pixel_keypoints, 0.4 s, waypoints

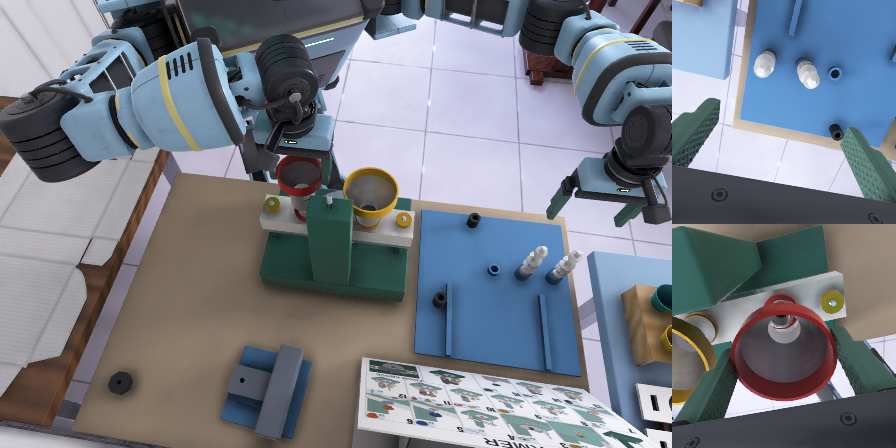R -61 -84 725, 1 51 86, -99 -12 8, 77. L 433 -15 749, 1 52 85, -99 -12 8, 104. Base. Camera 871, -1 -51 -86

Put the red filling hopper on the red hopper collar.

R458349503491428503440420502 L786421499 B500500500
